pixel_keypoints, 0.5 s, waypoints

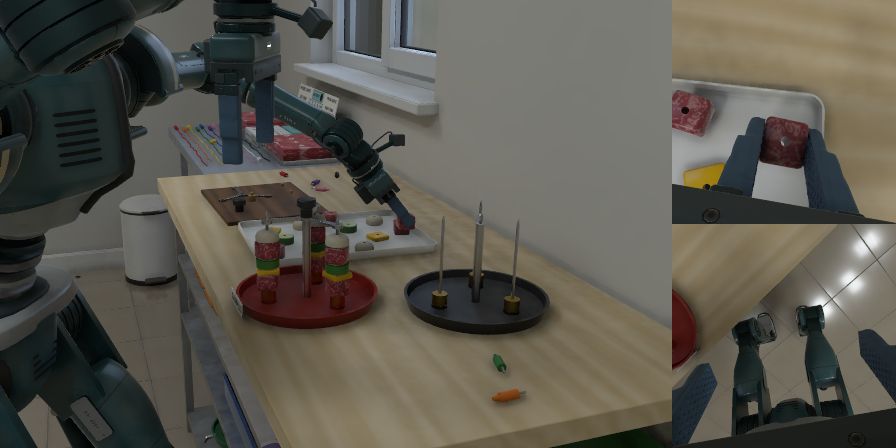R -97 -93 851, -1 95 30, -19 29 -94, 110. L 139 -13 1501, 60 72 34, 17 29 -94, 30. Base. Camera 499, 0 -95 -30

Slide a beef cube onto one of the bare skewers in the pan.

R410214500 L573380351614459370600451368 B500500500
